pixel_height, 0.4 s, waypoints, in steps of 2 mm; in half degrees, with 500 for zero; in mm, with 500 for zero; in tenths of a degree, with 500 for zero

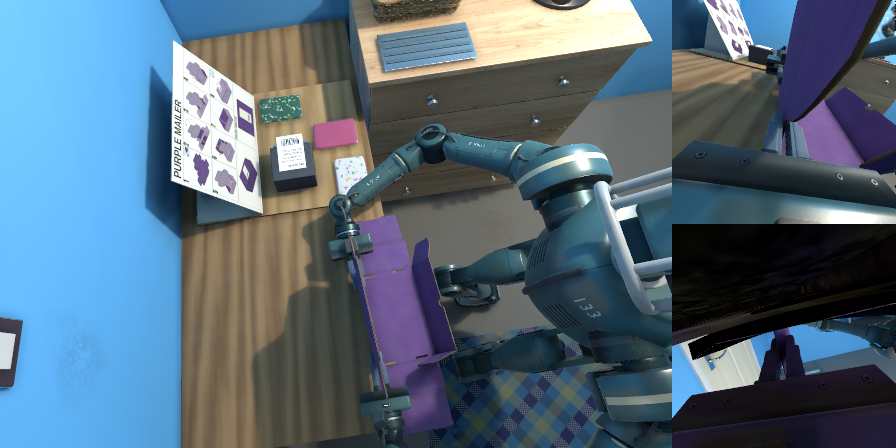R 10 987 206, 21 13 -97, 98 -1 21, 7. L 46 986 26, -16 12 98, 99 0 16, 7. Base. Camera 1822, -5 94 35, 100 5 0

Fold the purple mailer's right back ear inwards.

R358282417500501500514 L375356416499500500499 B500500500
